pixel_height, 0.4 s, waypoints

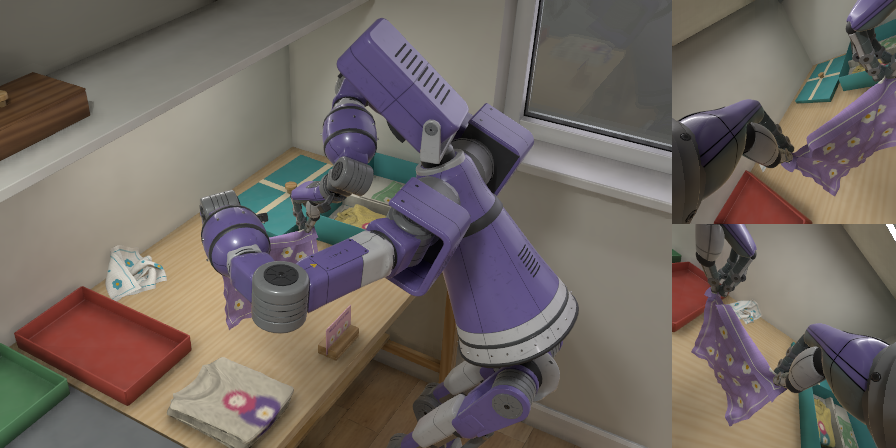R -71 1020 1529, -7 98 16, -76 -15 63, 0, tips 17 39 125, 22 51 126, 8 50 127, -12 47 122. L -246 1019 1453, -6 98 16, 25 17 -95, 0, tips 13 -40 125, 22 -49 125, 9 -51 127, -13 -47 121. Base. Camera 1281, 0 55 83, 100 0 0

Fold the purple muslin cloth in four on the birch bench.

R305229245499501500500t502533483i497481491m496487493r500500500 L223249246499501500500t506467483i497520491m496512493r500500500 B500500500
